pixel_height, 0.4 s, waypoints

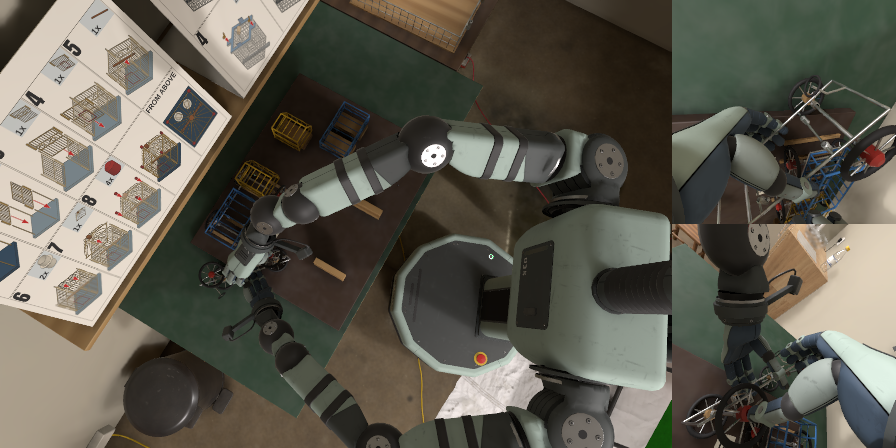R -175 949 83, 1 100 0, -71 1 -70, 68, tips 13 -1 104, 18 79 105, 4 79 105, -10 80 102. L -214 1024 84, -48 5 88, -1 -100 5, 61, tips 12 0 105, 17 -77 106, 4 -69 105, -11 -72 102. Base. Camera 1099, 0 98 18, 100 0 0

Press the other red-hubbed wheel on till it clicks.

R254266141500500501501t500499500i500500500m500500499r500500500 L242268076500500500485t501486501i500508501m500504499r500503500 B500500500
